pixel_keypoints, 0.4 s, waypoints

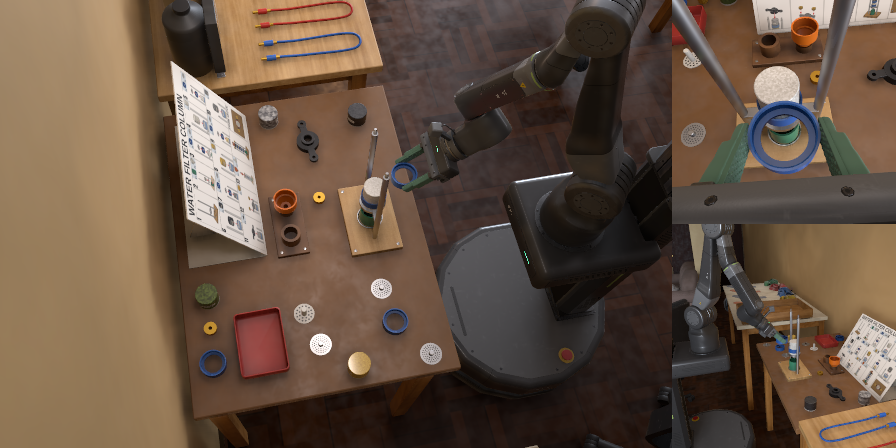R 158 -114 1495, -74 41 54, -19 -89 41, 59. Base. Camera 1499, 3 -43 -90

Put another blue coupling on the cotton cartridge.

R610392497570448498563410495 B500500500
